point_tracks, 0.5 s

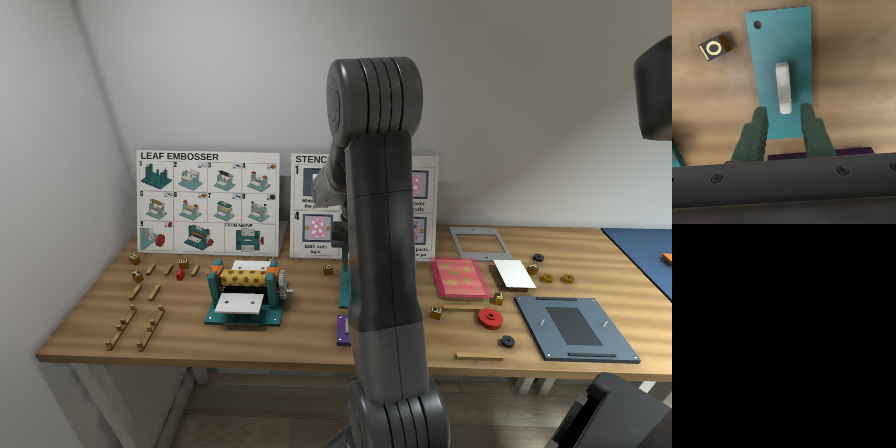R 45 106 943, -1 83 56, 100 3 -4, 30. Base. Camera 693, 0 -83 -56
0: (354.3, 225.8, 0.876)
1: (342.8, 264.6, 0.944)
2: (362.6, 265.3, 0.942)
base: (0.000, 0.000, 0.000)

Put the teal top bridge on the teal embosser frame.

0: (353.7, 240.7, 0.901)
1: (342.5, 277.5, 0.969)
2: (361.8, 278.2, 0.967)
